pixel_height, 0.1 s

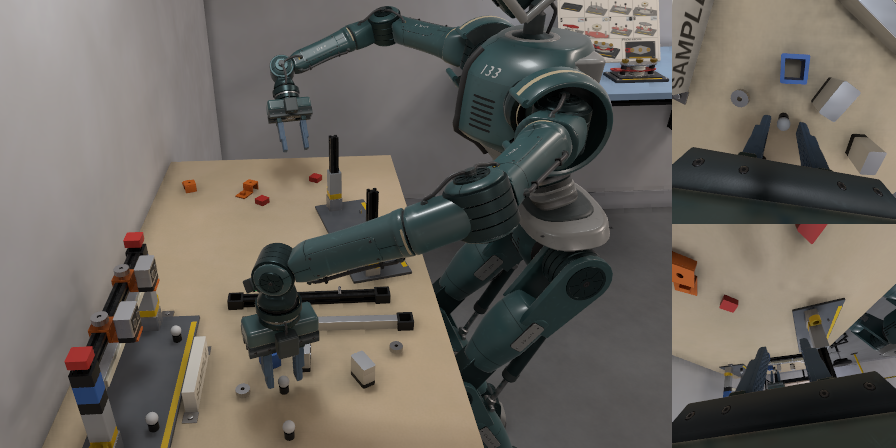R -110 594 1405, 17 76 -63, 96 0 27, 44. L -92 698 704, 0 100 0, 93 0 36, 37. Base. Camera 734, -1 51 86, 100 1 0

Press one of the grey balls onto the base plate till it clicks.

R294145139 L283380024500500500500
